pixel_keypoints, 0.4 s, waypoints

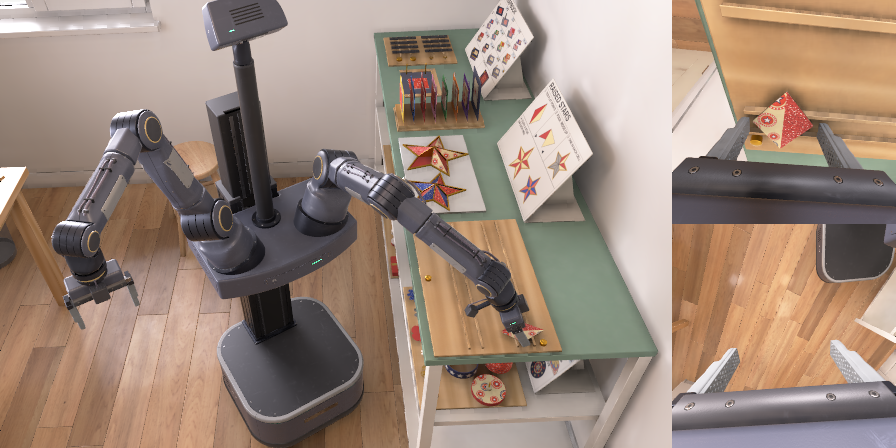R -503 193 1374, 3 73 69, 86 -37 35, 110. L 483 272 1628, 48 63 61, -3 -68 73, 82. Base. Camera 1355, -3 -73 -68

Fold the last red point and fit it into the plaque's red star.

R257573500244647500302610500 L668615500678634496686673504 B500500499
